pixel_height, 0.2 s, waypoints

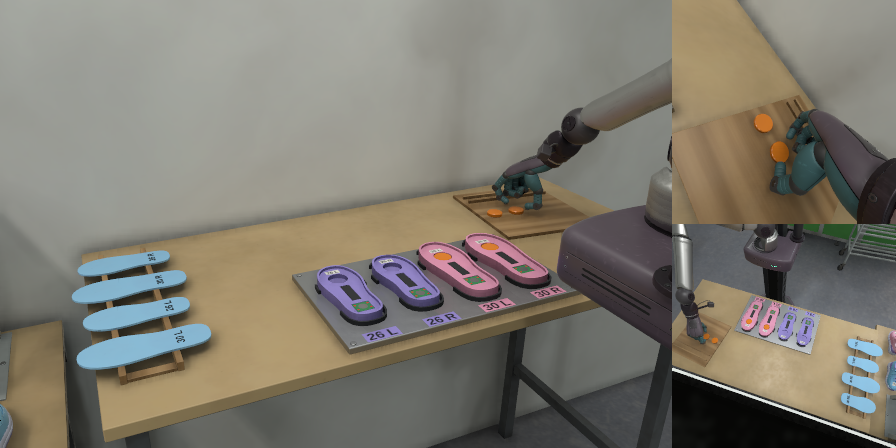R 409 537 1331, 0 100 0, -74 0 67, 24, tips 16 20 107, 16 74 108, 7 44 74, -10 40 66, -22 40 59. Base. Camera 555, 0 40 92, 100 1 0

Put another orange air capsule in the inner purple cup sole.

R515210012t500500500i500500500m500500500r500500500l500500500 B500500500
